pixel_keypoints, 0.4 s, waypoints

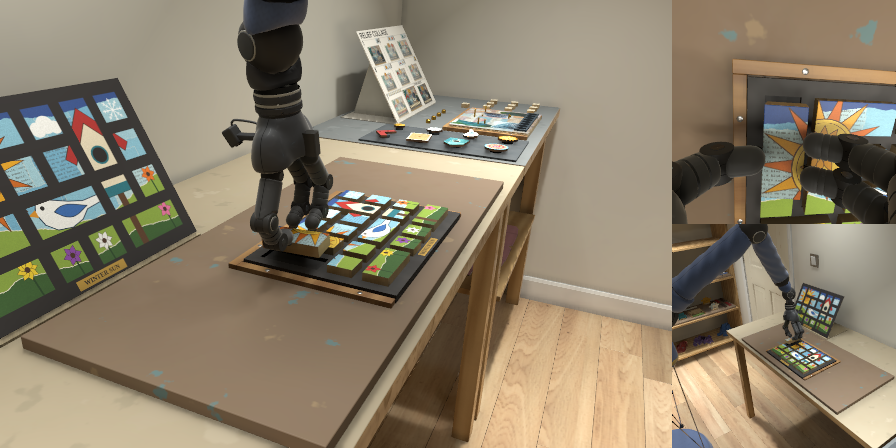R -57 15 820, 8 89 46, 41 -45 79, 29, tips 0 -27 159, 15 25 160, -15 25 160. Base. Camera 1190, 3 -93 -38

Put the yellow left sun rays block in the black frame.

R448405512453533514464517500t500505498i500496499m500496499 B500500500
